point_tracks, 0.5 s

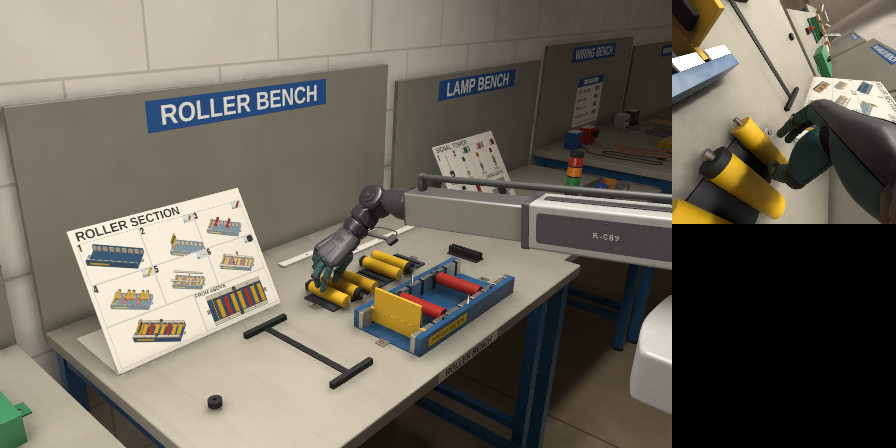R -19 141 1459, -26 80 55, -68 26 -69, 37, tips 15 21 122, 24 73 123, 6 73 123, -8 31 78, -18 32 70. Base. Camera 704, 1 -94 -35
0: (340.1, 242.7, 1.393)
1: (335.1, 277.2, 1.478)
2: (319.2, 284.7, 1.439)
3: (0.015, 0.021, 0.122)
4: (0.024, 0.073, 0.123)
5: (0.006, 0.073, 0.123)
6: (-0.008, 0.031, 0.078)
7: (-0.018, 0.032, 0.070)
base: (0.000, 0.000, 0.000)

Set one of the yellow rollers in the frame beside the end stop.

0: (340.1, 251.8, 1.402)
1: (335.2, 285.5, 1.487)
2: (319.2, 293.2, 1.448)
7: (-0.018, 0.033, 0.070)
